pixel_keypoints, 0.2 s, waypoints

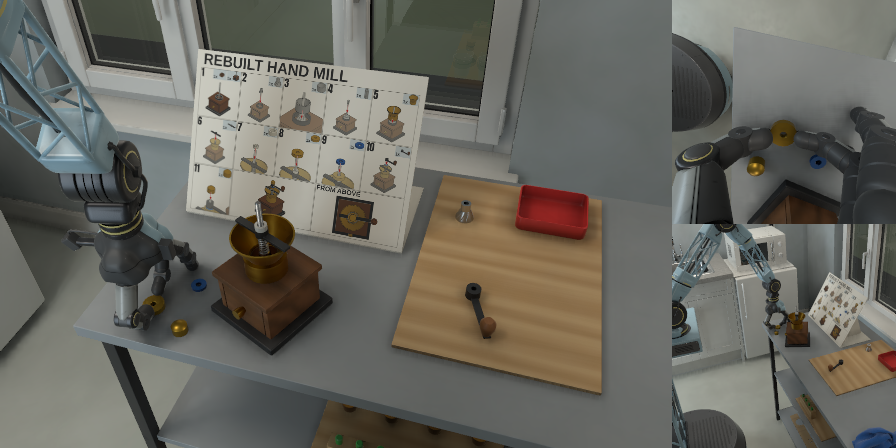R -294 127 1014, 4 71 71, 18 -70 69, 25, tips 0 -26 158, 30 95 176, 0 22 160, -30 94 176. Base. Camera 769, -3 -75 -66

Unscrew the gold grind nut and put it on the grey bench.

R299545503315629508322608498t500507497i500500500m500491496 B500500500
